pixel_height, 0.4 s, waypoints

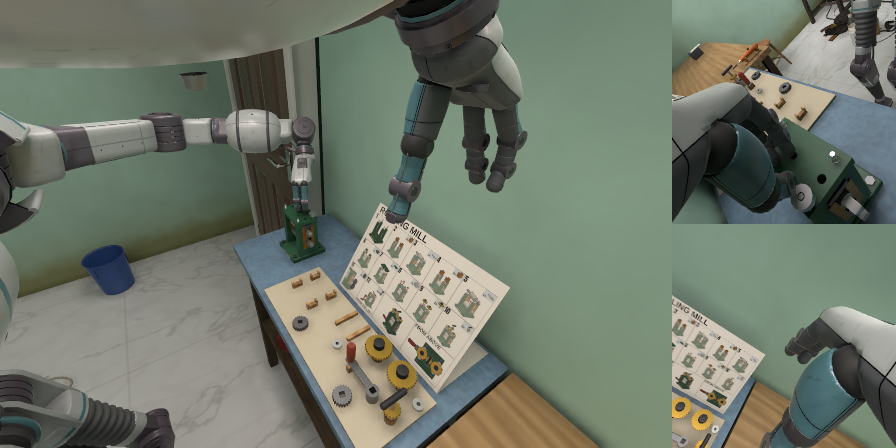R 121 155 302, 0 100 0, 83 0 55, 119, tips 21 -14 152, 30 130 154, 6 130 155. L -127 534 934, 0 100 -4, -10 4 99, 19, tips 22 -44 151, 34 -83 155, 9 -83 154. Camera 721, -1 56 83, 100 1 0

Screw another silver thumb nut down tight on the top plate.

R445187566t500500500 L298203185500500500514t503515504i500500500m500499500
